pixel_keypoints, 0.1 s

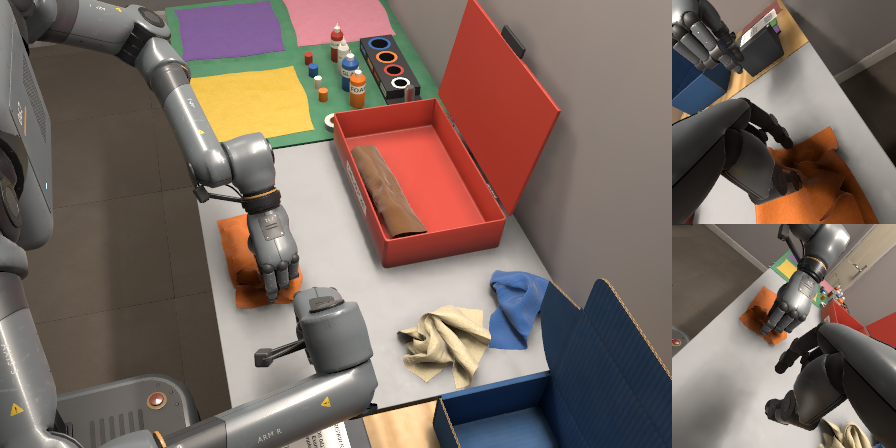R -36 172 1054, -1 63 78, -16 -77 62, 20, tips 17 21 124, 26 71 125, 6 44 75, -13 41 66. L -111 101 1220, -1 69 72, -43 -65 62, 17, tips 17 -24 124, 26 -72 126, 6 -43 73, -13 -40 65. Base. Camera 971, 1 -69 -72

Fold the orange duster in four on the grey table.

R474606500477692499473653501t500500500i500500500m500499499r500500501 L430516496430574498439601494t500505500i501498499m500500501r500499502 B500500500
